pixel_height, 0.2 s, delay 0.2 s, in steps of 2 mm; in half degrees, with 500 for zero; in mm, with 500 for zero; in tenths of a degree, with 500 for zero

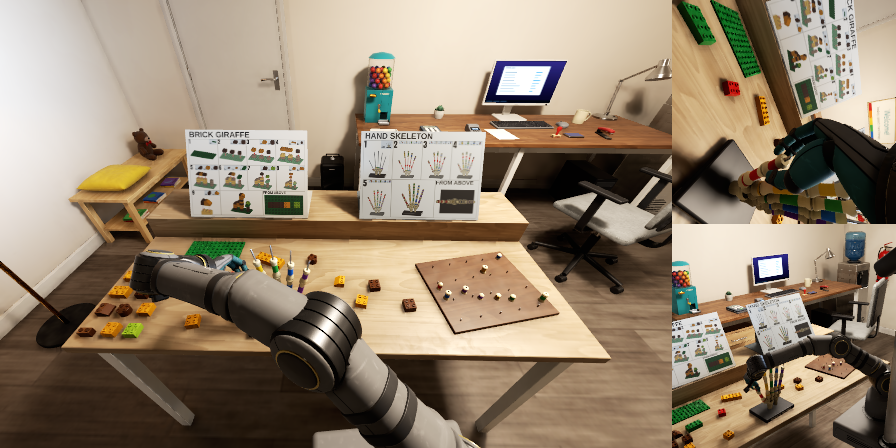R -228 503 408, 43 90 4, 3 -6 100, 20, tips 12 23 105, 20 55 105, 5 56 106. Base. Camera 1415, 0 62 79, 100 0 0

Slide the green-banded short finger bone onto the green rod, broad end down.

R235271475501502502505t500498500i500503500m500503500 B500500500
